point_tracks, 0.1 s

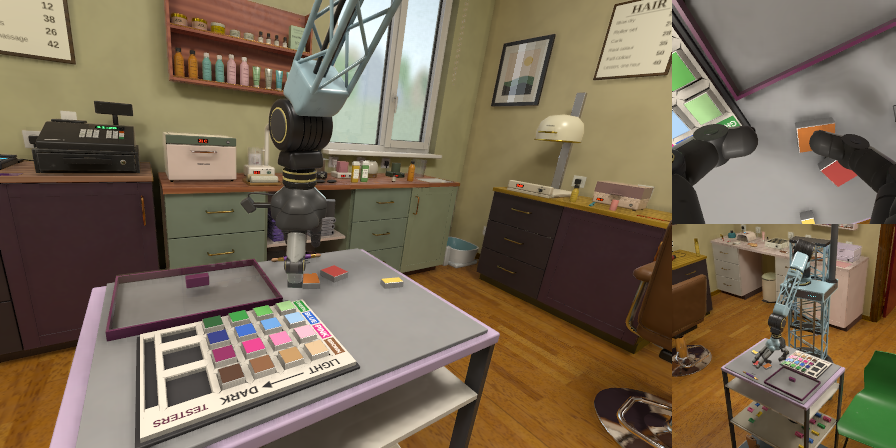R -75 96 625, -6 93 35, -3 -35 93, 45, tips 0 -35 158, 30 125 156, 0 33 160, -30 124 157. Base. Camera 329, 8 -96 -28
0: (298.1, 214.0, 0.582)
1: (295.6, 280.1, 0.594)
2: (298.5, 263.7, 0.655)
3: (0.000, -0.035, 0.158)
4: (0.030, 0.125, 0.156)
5: (0.000, 0.033, 0.160)
6: (-0.030, 0.124, 0.157)
base: (0.000, 0.000, 0.000)

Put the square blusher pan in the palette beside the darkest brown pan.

0: (315.4, 210.9, 0.614)
1: (315.4, 273.9, 0.626)
2: (308.9, 259.2, 0.684)
4: (0.030, 0.126, 0.156)
5: (0.000, 0.032, 0.160)
